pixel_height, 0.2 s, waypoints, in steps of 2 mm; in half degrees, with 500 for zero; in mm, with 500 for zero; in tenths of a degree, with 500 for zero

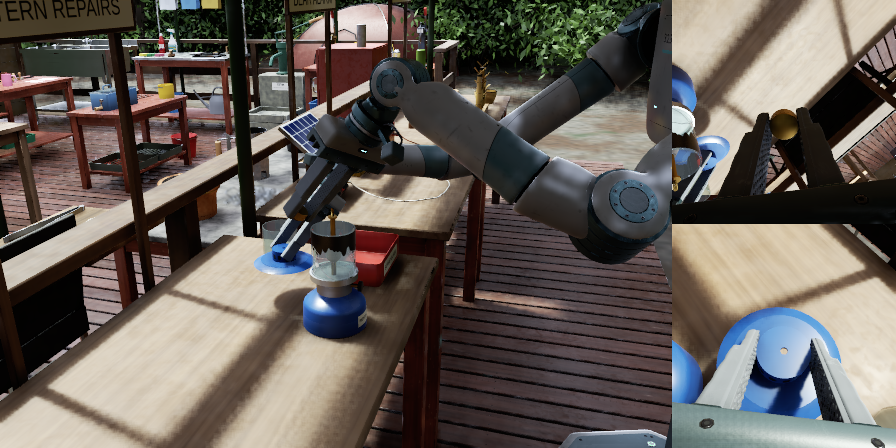R -128 528 1249, -60 73 -32, -46 1 89, 51. L -63 326 933, -59 79 19, -71 -39 -59, 27. Base. Camera 1442, -1 35 94, 100 2 0

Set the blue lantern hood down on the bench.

R282273428500503501490 L299209558500500500474 B500500500
